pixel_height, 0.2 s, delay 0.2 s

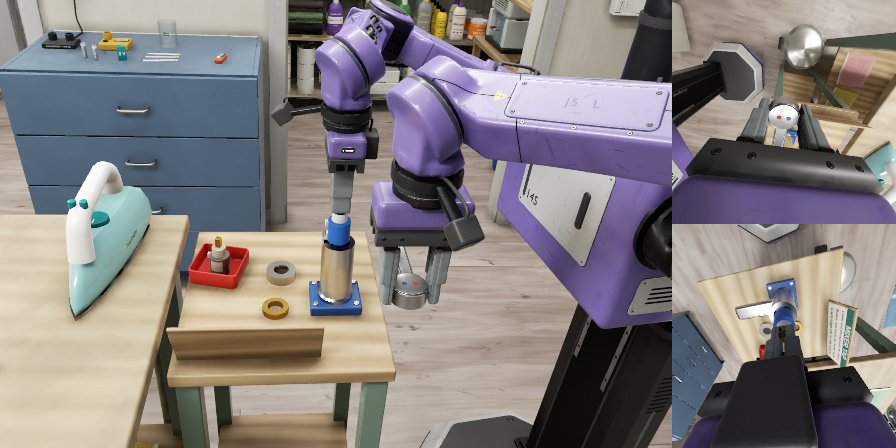R 29 427 727, 0 100 0, 7 0 -100, 8. L 101 394 488, 0 100 0, -100 0 -8, 41. Base. Camera 623, 3 54 84, 100 -5 0

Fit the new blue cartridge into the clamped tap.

R339204189499499499492 L408287230500500500490 B500500500
